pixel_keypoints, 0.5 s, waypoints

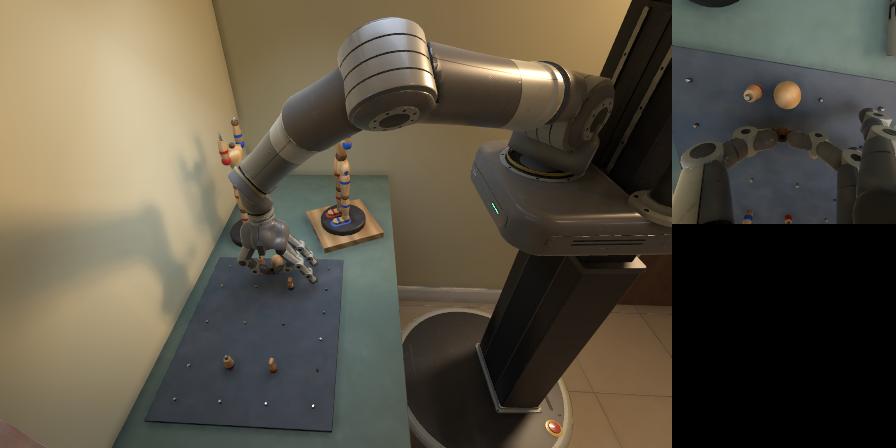R -163 124 885, 4 78 63, 100 -5 0, 11, tips 0 -20 158, 30 104 172, 0 14 160, -30 104 172. Base. Camera 692, -4 -77 -63

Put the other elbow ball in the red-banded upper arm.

R428513497432565498440564498t500505498i500494503m500493497r500495503 B500500500
